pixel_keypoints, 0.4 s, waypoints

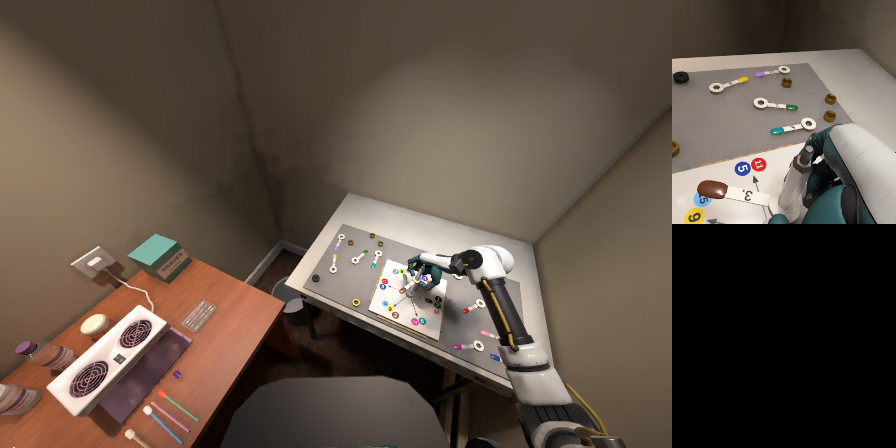R 248 177 698, -37 79 50, -43 -62 66, 13, tips 17 27 107, 18 65 108, 6 45 65, -10 42 58, -22 41 53. Base. Camera 1516, 0 -70 -71

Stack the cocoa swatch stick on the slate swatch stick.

R594562572575603572570594562t500502498i500497499m500499500r500500500l500500500 B500500500
